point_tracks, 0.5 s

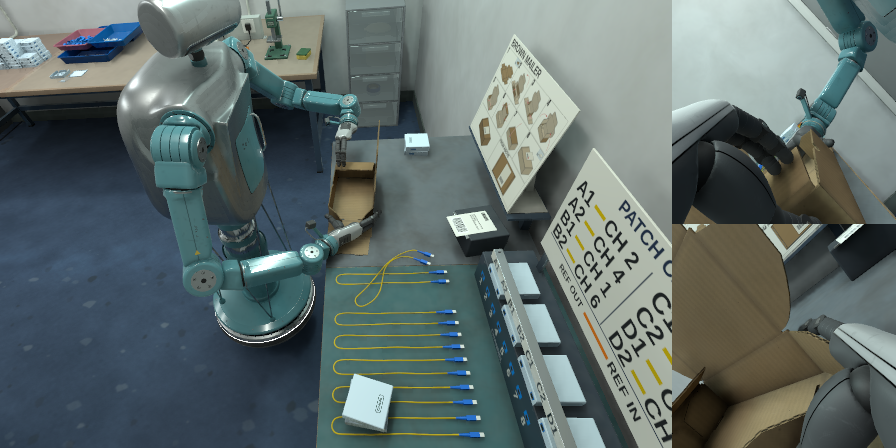R 45 -39 1109, 5 -66 75, 100 3 -5, 96, tips -1 -25 115, 32 137 102, 7 126 121. L 21 -211 1214, -1 98 19, 13 -19 97, 52, tips 15 -13 125, 21 -80 126, 4 -80 125. Base. Camera 1621, -7 -68 -73
0: (348.3, 237.0, 1.019)
1: (330.8, 210.3, 1.112)
2: (367.8, 211.1, 1.106)
3: (-0.001, -0.025, 0.115)
4: (0.032, 0.137, 0.102)
5: (0.007, 0.126, 0.121)
10: (341.5, 125.2, 1.191)
11: (342.2, 161.2, 1.249)
12: (339.7, 161.5, 1.179)
13: (0.015, -0.013, 0.125)
14: (0.021, -0.080, 0.126)
15: (0.004, -0.080, 0.125)
base: (0.000, 0.000, 0.000)

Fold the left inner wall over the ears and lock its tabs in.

0: (348.4, 238.8, 1.026)
1: (331.2, 211.0, 1.116)
2: (367.9, 211.5, 1.109)
3: (-0.003, -0.023, 0.116)
10: (340.5, 132.0, 1.170)
11: (342.3, 164.1, 1.255)
12: (339.9, 170.3, 1.190)
